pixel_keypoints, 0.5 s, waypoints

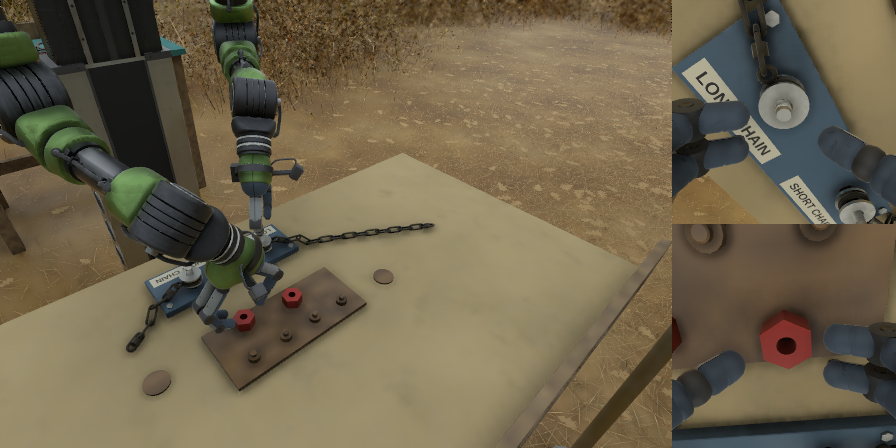R -151 146 660, -3 80 60, -76 38 -53, 43, tips 0 -31 130, 12 30 131, -12 30 130. L -145 5 779, -2 82 57, 8 57 -82, 38, tips 0 28 129, 12 -27 130, -12 -27 131. Base. Camera 1411, 3 -80 -60

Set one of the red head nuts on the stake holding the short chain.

R401564518423630513394656520t500504500i500496500m500496500 L419420500423516497426489503t500500500i500500500m500500500 B500500500
